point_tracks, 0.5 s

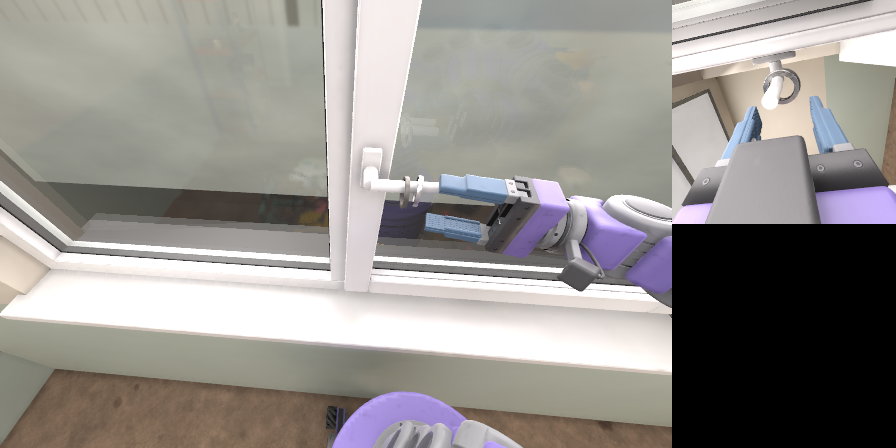R 142 -25 356, -97 -19 17, 0 66 75, 61. Base. Head 5 48. Camera 879, 0 -67 -74
0: (537.6, 221.4, 0.335)
1: (449.7, 181.0, 0.326)
2: (431.9, 224.2, 0.387)
base: (0.000, 0.000, 0.000)
head: (0.087, 0.839)

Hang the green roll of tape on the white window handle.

0: (525.7, 253.5, 0.294)
1: (424.8, 205.5, 0.288)
2: (409.6, 249.1, 0.349)
